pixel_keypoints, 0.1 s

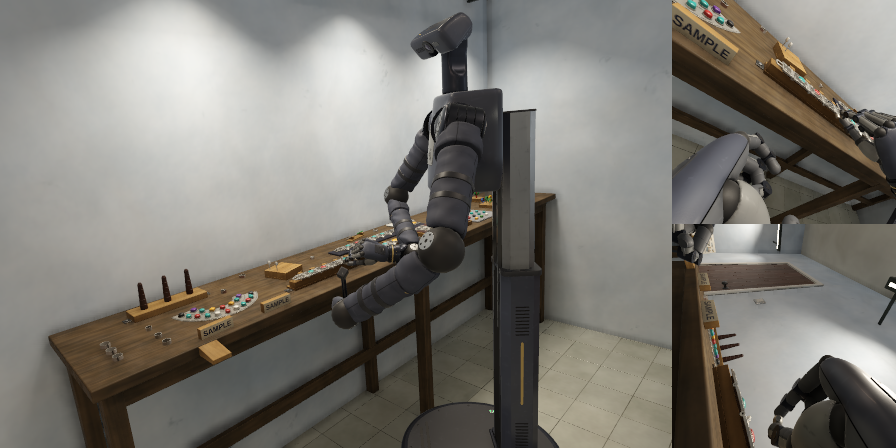R 42 129 1491, -80 34 49, -59 -49 -64, 0, tips 15 36 124, 16 56 126, 7 45 63, -10 42 56, -22 42 51. L 70 226 1296, 65 2 76, 76 -15 -64, 28, tips 16 -17 107, 17 -77 108, 6 -44 74, -10 -40 66, -21 -39 60. Base. Camera 521, -9 -97 -22

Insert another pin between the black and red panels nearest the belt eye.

R541550505513568504509564504t502512496i502488496m500500500r500499501l500500500 L496620500528612502517613498t500500500i500500500m500500500l500500500 B500500500
